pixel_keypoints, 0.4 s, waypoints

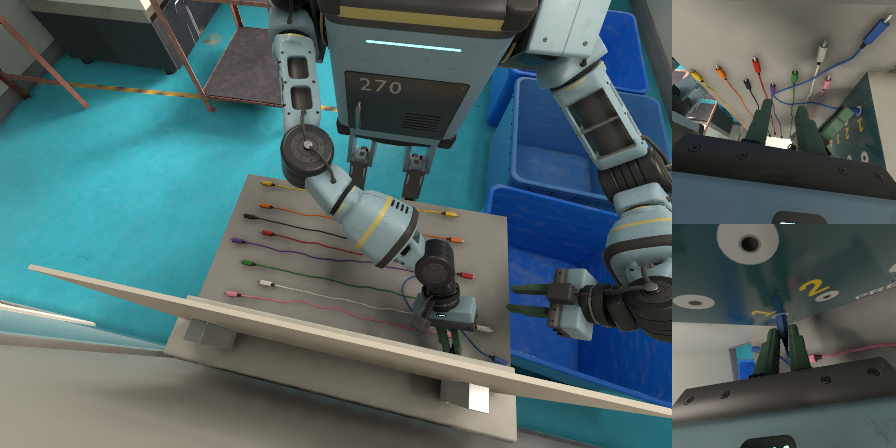R 242 258 637, 29 89 35, -83 5 56, 13. L 364 151 615, -50 14 86, -42 82 -38, 30. Base. Camera 765, -3 -43 -90

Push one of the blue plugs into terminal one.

R606604503629677492601670513 L749618500 B500500500
